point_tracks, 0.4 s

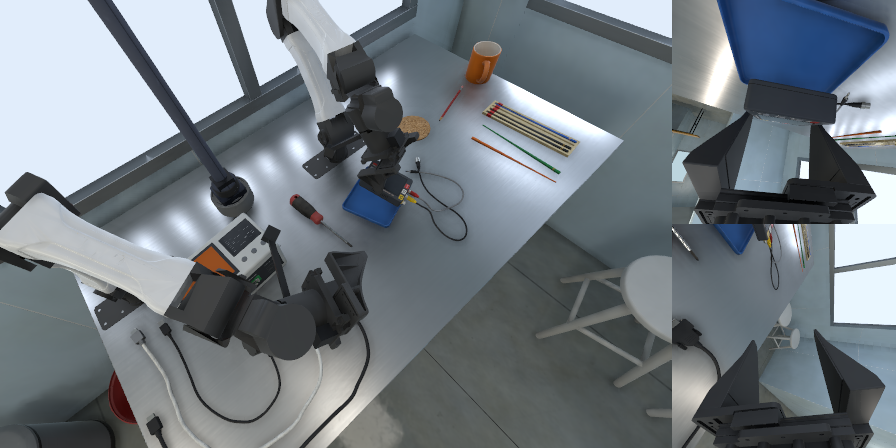R 25 75 522, 82 -16 55, 34 -64 -69, 75. L 115 -108 739, 53 66 53, 48 -75 45, 75. Camera 676, -7 -49 -87
0: (284.7, 287.3, 0.456)
1: (340.2, 282.5, 0.554)
2: (361.5, 251.4, 0.489)
10: (358.6, 136.2, 0.676)
11: (391.9, 163.9, 0.760)
12: (375.3, 191.5, 0.717)

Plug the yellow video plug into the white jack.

0: (284.8, 287.4, 0.456)
1: (340.3, 282.4, 0.554)
2: (361.6, 251.4, 0.489)
10: (350.5, 139.7, 0.685)
11: (383.7, 167.7, 0.769)
12: (367.5, 193.4, 0.729)
